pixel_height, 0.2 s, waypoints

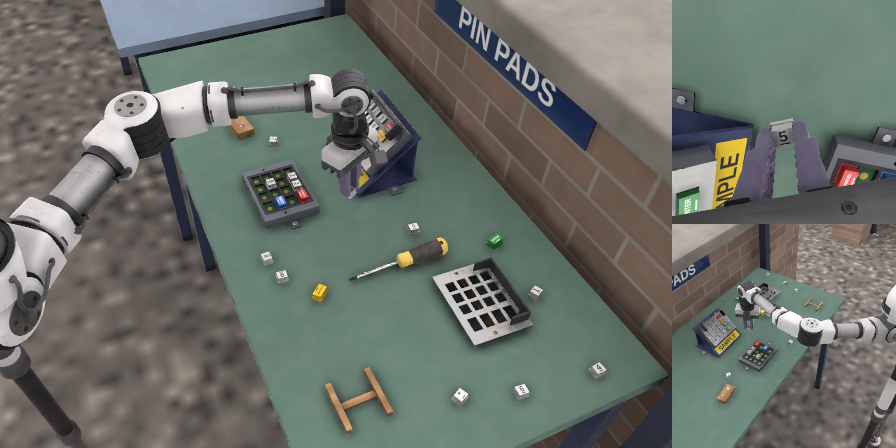R 34 848 888, 2 100 0, -65 2 -76, 17. Base. Camera 913, 1 73 68, 100 -1 0

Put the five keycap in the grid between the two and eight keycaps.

R309172070498418500495 B500500500
